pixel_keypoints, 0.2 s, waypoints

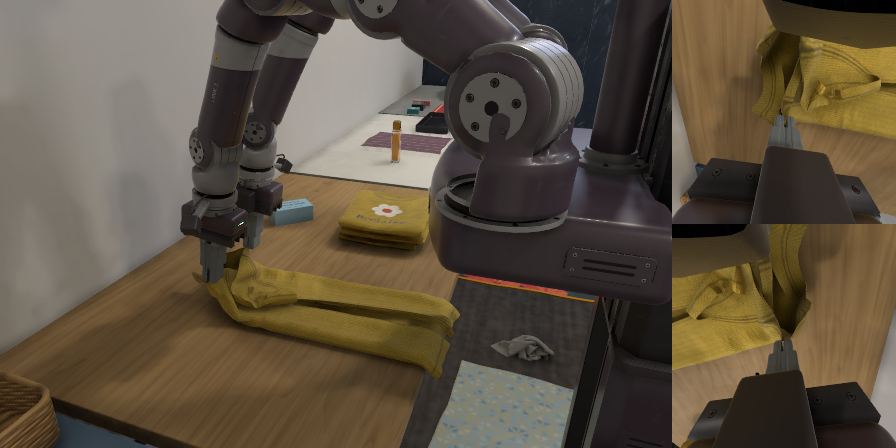R -162 31 985, -12 89 43, -93 -25 27, 1. L -208 82 867, -13 89 44, 92 27 -27, 3. Base. Camera 504, 0 -92 -40

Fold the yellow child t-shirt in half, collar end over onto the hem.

R425428489423517492417513490 L387468489386566492377561490 B500500500
